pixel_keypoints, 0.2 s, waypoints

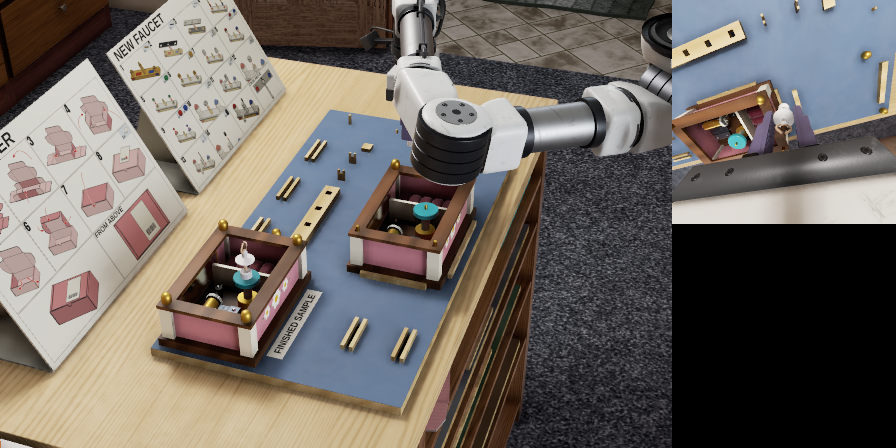R 124 -156 1815, 3 82 57, 43 -53 73, 26. Base. Camera 1060, -2 -82 -57

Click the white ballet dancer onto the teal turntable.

R582269467579380469583362468
